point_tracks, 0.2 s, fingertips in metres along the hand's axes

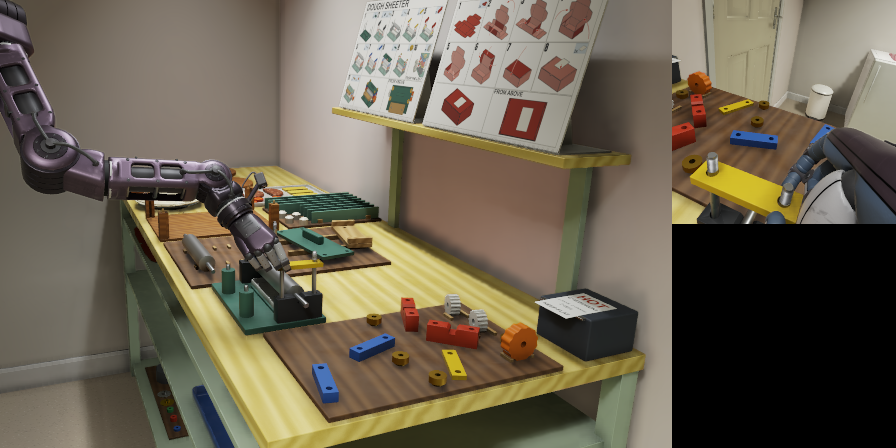R -91 80 1128, 45 79 42, 43 23 -88, 10, tips 15 23 91, 15 54 92, 5 38 53, -8 36 47, -18 35 42. Base. Camera 486, 3 -96 -26
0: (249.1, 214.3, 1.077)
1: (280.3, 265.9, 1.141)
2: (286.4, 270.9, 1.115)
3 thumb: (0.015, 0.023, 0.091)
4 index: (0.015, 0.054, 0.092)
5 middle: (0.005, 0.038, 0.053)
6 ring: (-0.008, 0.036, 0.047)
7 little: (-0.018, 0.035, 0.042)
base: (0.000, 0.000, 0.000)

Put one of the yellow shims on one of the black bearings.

0: (249.2, 228.4, 1.083)
1: (281.3, 279.8, 1.143)
2: (285.3, 283.3, 1.126)
3 thumb: (0.015, 0.028, 0.089)
4 index: (0.016, 0.046, 0.088)
7 little: (-0.018, 0.034, 0.043)
